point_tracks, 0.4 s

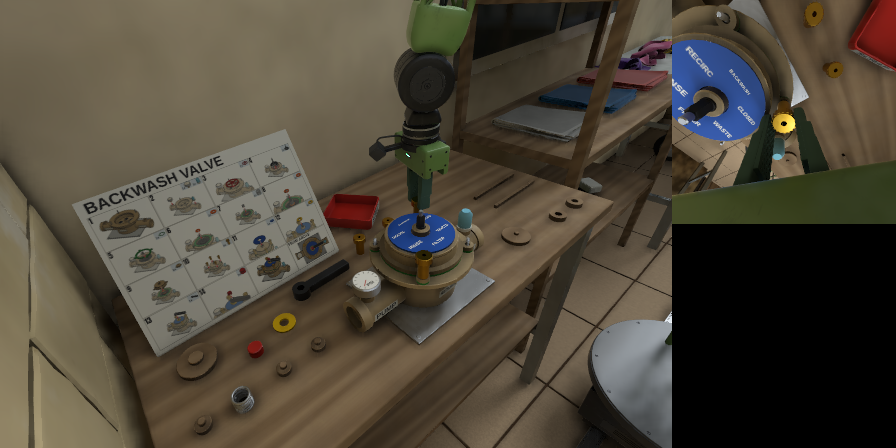R 165 -39 708, 11 81 58, -35 -51 78, 26. Base. Camera 529, -11 -81 -57
0: (419.2, 147.7, 0.638)
1: (423.7, 209.0, 0.690)
2: (411.5, 198.4, 0.725)
base: (0.000, 0.000, 0.000)

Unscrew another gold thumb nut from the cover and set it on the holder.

0: (419.3, 148.2, 0.639)
1: (426.7, 205.9, 0.699)
2: (408.4, 202.2, 0.717)
